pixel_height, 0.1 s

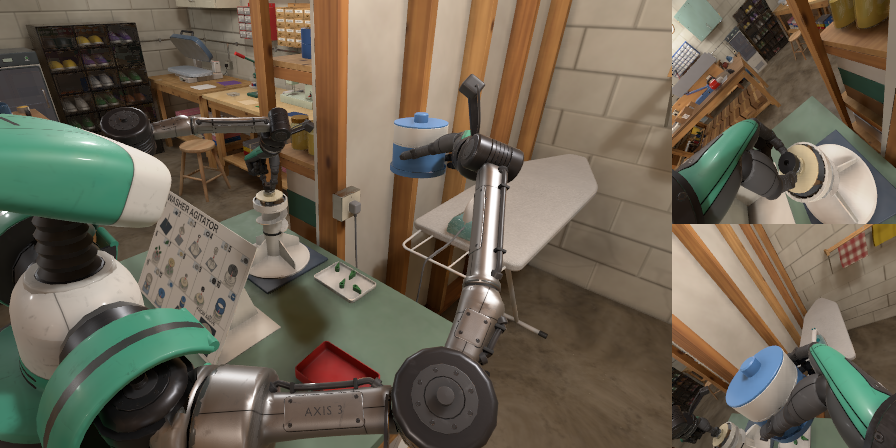R 173 254 726, -60 37 71, 76 2 64, 91, tips 14 -11 123, 20 96 126, 4 95 126, -13 93 122, -28 94 107. L -193 466 1038, 0 100 0, 65 0 -76, 16, tips 14 -25 124, 15 -68 125, 7 -45 63, -10 -43 56, -22 -42 50. Base. Camera 738, 0 50 87, 100 0 0

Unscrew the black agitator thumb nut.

R426148484500500500485t501535504i500480501m500487500r500496500l500501500 L267182274500475500485t502485496i502516496m500501501r500501500l500500500 B500500500
